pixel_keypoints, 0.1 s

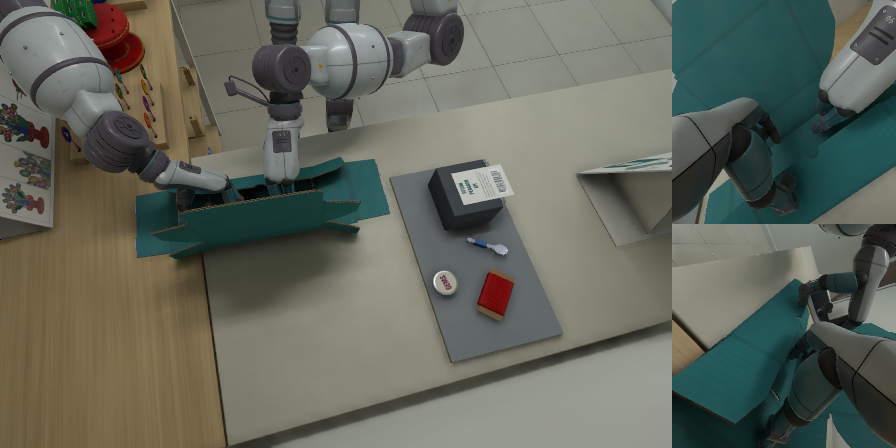R -251 1 857, 12 82 56, 96 -23 13, 84, tips 22 -14 152, 22 125 154, 9 55 93. L -114 -71 863, -3 48 88, -10 -88 47, 34, tips 23 -20 138, 24 -95 139, 8 -54 93. Base. Camera 1633, 4 -40 -92

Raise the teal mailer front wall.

R366430515363510516404496514t508509502i506487504m500500501 L443411511447448508448475511t498498500i500499500m500500500 B500500500
